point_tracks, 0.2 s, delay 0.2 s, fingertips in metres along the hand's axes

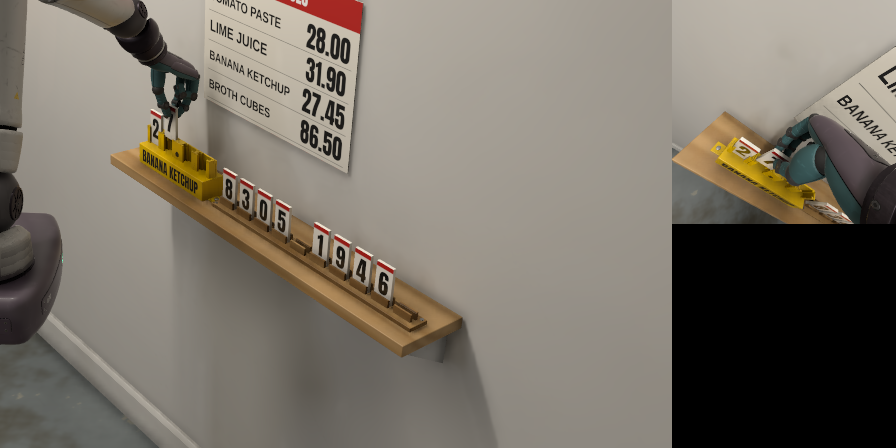R -315 -221 1973, -7 88 46, 71 -28 64, 4, tips 16 35 124, 24 55 125, 6 54 125, -10 41 64, -21 39 58. Camera 1737, 8 -88 -47
0: (171.4, 49.0, 1.918)
1: (166.6, 110.0, 1.966)
2: (176.8, 107.4, 1.981)
3 thumb: (0.016, 0.035, 0.124)
4 index: (0.024, 0.055, 0.125)
5 middle: (0.006, 0.054, 0.125)
6 ring: (-0.010, 0.041, 0.064)
7 little: (-0.021, 0.039, 0.058)

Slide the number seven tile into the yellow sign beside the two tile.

0: (171.7, 55.9, 1.924)
1: (167.3, 116.5, 1.972)
2: (176.4, 114.2, 1.986)
3 thumb: (0.015, 0.037, 0.124)
4 index: (0.024, 0.054, 0.124)
5 middle: (0.006, 0.053, 0.125)
